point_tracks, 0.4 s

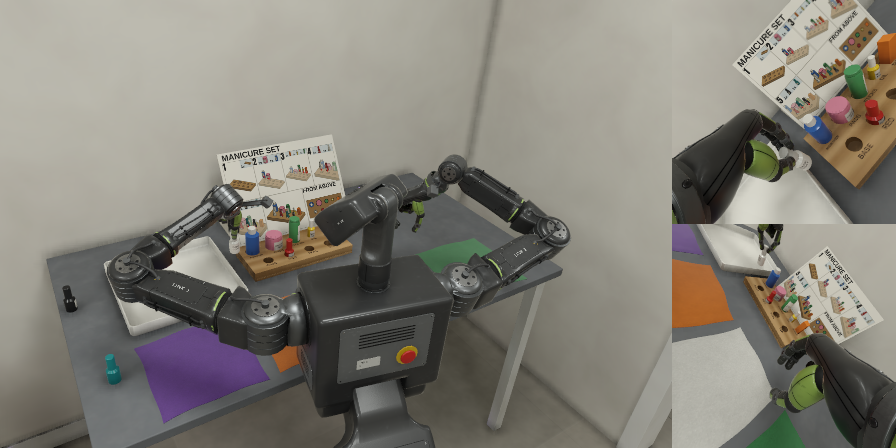R 199 5 1539, -4 87 50, -89 -25 37, 38, tips 15 20 124, 24 73 125, 6 73 125, -10 41 65, -21 39 59. L -291 21 1535, -8 76 64, 18 65 -74, 10, tips 15 -32 124, 23 -56 125, 6 -59 125, -10 -43 56, -22 -42 51. Base. Camera 967, 5 -86 -51
0: (409.1, 187.0, 1.479)
1: (414.2, 227.3, 1.528)
2: (395.1, 222.1, 1.550)
3: (0.015, 0.020, 0.124)
4: (0.024, 0.073, 0.125)
5: (0.006, 0.073, 0.125)
6: (-0.010, 0.041, 0.065)
7: (-0.021, 0.039, 0.059)
10: (231.4, 197.2, 1.458)
11: (233.4, 234.0, 1.524)
12: (233.0, 227.1, 1.547)
13: (0.015, -0.032, 0.124)
14: (0.023, -0.056, 0.125)
15: (0.006, -0.059, 0.125)
16: (-0.010, -0.043, 0.056)
17: (-0.022, -0.042, 0.051)
base: (0.000, 0.000, 0.000)

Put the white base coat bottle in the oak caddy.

0: (409.2, 186.9, 1.478)
1: (414.3, 227.2, 1.528)
2: (395.2, 222.1, 1.549)
3: (0.015, 0.019, 0.124)
10: (260.1, 198.8, 1.476)
11: (261.1, 234.3, 1.545)
12: (261.0, 229.8, 1.560)
13: (0.016, -0.047, 0.119)
14: (0.022, -0.049, 0.122)
15: (0.006, -0.052, 0.122)
17: (-0.022, -0.041, 0.051)
